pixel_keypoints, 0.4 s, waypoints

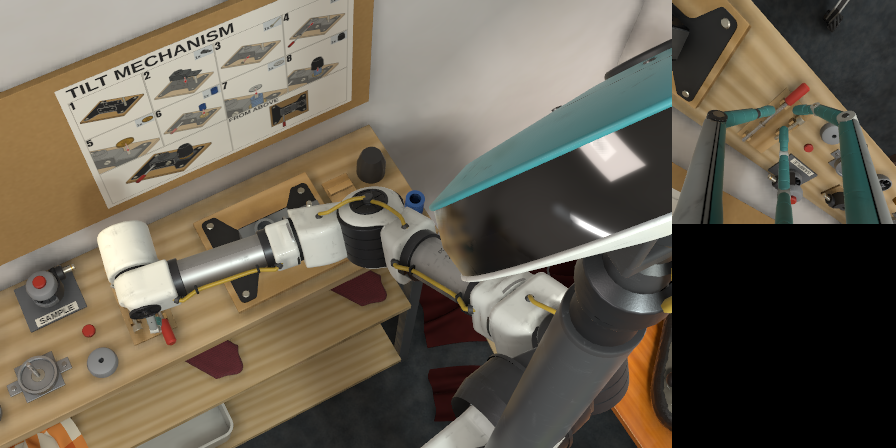R -322 148 1653, -4 37 93, -74 61 -28, 32, tips 0 -22 200, 19 11 200, -19 11 200. Base. Camera 1610, 0 -46 -89

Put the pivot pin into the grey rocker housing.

R289621501310631503290669500t500500500i500500500m500500500 B500500500
